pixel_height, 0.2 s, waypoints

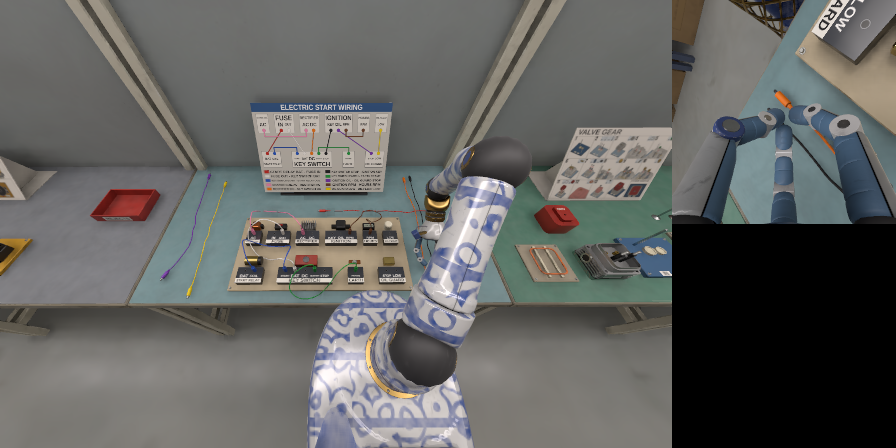R 317 698 327, -1 76 -65, -6 65 76, 8, tips 0 -8 146, 12 7 146, -12 7 146. Base. Head 0 55. Camera 769, 0 82 57, 100 0 0

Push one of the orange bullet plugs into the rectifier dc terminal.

R429266051496501495499t500500500i500500500 B500500500
